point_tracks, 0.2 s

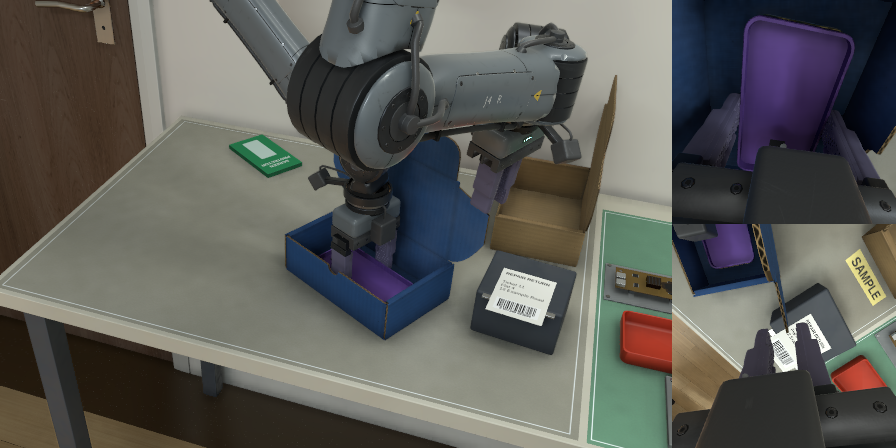R 205 -37 1009, -11 75 65, 73 -39 56, 24. L 42 72 1158, -3 82 57, -74 37 -57, 79. Base. Camera 1540, 3 -82 -57
0: (512.7, 119.6, 0.930)
1: (478.8, 201.2, 0.997)
2: (499.1, 189.1, 1.021)
10: (366.2, 204.1, 1.090)
11: (338.6, 283.1, 1.130)
12: (384.8, 257.3, 1.186)
base: (0.000, 0.000, 0.000)

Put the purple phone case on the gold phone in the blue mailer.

0: (512.7, 119.7, 0.930)
1: (478.7, 201.2, 0.997)
2: (499.1, 189.1, 1.021)
10: (365.8, 204.3, 1.090)
11: (334.5, 285.4, 1.125)
12: (387.8, 255.7, 1.190)
